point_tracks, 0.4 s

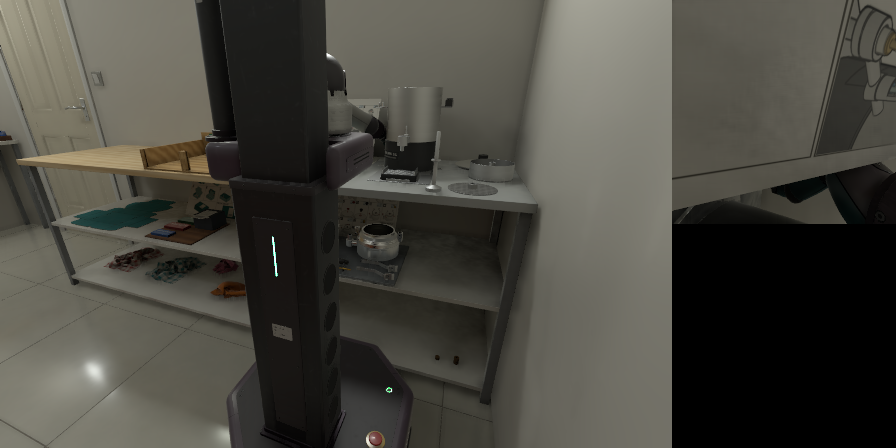R 297 -337 1420, 84 48 26, -2 -44 90, 36, tips 15 22 125, 23 72 126, 6 73 125, -10 40 66, -21 39 60. Base. Camera 1044, -2 -93 -37
0: (379.0, 134.3, 1.389)
1: (401.6, 150.2, 1.395)
2: (399.0, 147.4, 1.445)
3: (0.015, 0.022, 0.125)
4: (0.023, 0.072, 0.126)
5: (0.006, 0.073, 0.125)
6: (-0.010, 0.040, 0.066)
7: (-0.021, 0.039, 0.060)
base: (0.000, 0.000, 0.000)

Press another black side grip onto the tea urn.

0: (379.1, 135.0, 1.390)
1: (400.7, 152.2, 1.398)
2: (398.3, 149.2, 1.448)
3: (0.015, 0.021, 0.125)
4: (0.023, 0.073, 0.126)
5: (0.006, 0.072, 0.125)
7: (-0.022, 0.039, 0.059)
